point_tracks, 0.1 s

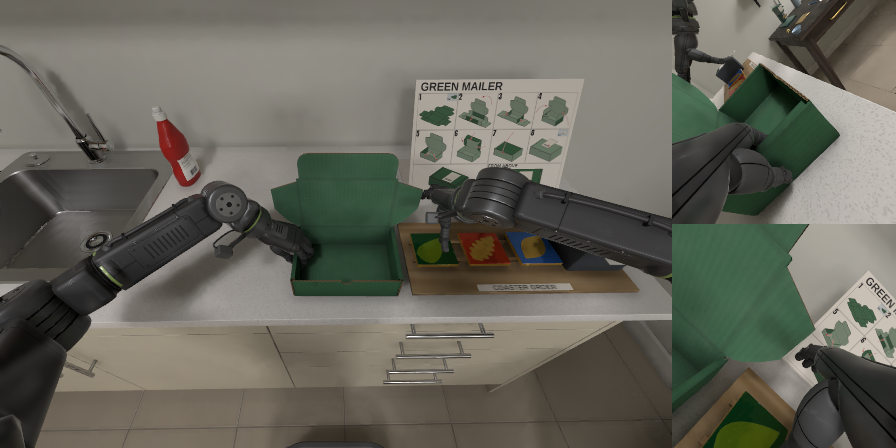R 205 0 590, 0 63 78, -7 -78 63, 81, tips 12 -31 89, 18 110 90, 3 111 91, -11 111 87, -26 104 71. L -101 83 617, 0 63 77, -100 -2 2, 4, tips 12 -49 102, 18 -65 106, 4 -66 103, -10 -65 101, -23 -66 92. Base. Head 0 48. Camera 1448, 0 -67 -74
0: (450.3, 180.5, 0.497)
1: (439.1, 242.5, 0.559)
2: (425.5, 205.5, 0.622)
3: (0.012, -0.031, 0.089)
4: (0.018, 0.110, 0.090)
5: (0.003, 0.111, 0.091)
6: (-0.011, 0.111, 0.087)
7: (-0.026, 0.104, 0.071)
10: (281.0, 226.8, 0.524)
11: (283.8, 260.5, 0.618)
12: (294.7, 260.8, 0.617)
13: (0.012, -0.049, 0.102)
14: (0.018, -0.065, 0.106)
15: (0.004, -0.066, 0.103)
16: (-0.010, -0.065, 0.101)
17: (-0.023, -0.066, 0.092)
base: (0.000, 0.000, 0.000)
head: (0.000, 0.832)

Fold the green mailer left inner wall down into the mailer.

0: (450.4, 180.6, 0.496)
1: (439.1, 242.6, 0.558)
2: (425.6, 205.5, 0.621)
3: (0.012, -0.026, 0.094)
4: (0.018, 0.104, 0.095)
5: (0.003, 0.105, 0.096)
6: (-0.011, 0.106, 0.091)
7: (-0.023, 0.099, 0.076)
10: (280.9, 226.9, 0.524)
11: (284.7, 260.6, 0.617)
12: (293.7, 260.8, 0.617)
13: (0.013, -0.053, 0.100)
14: (0.018, -0.062, 0.105)
15: (0.004, -0.065, 0.103)
17: (-0.023, -0.067, 0.092)
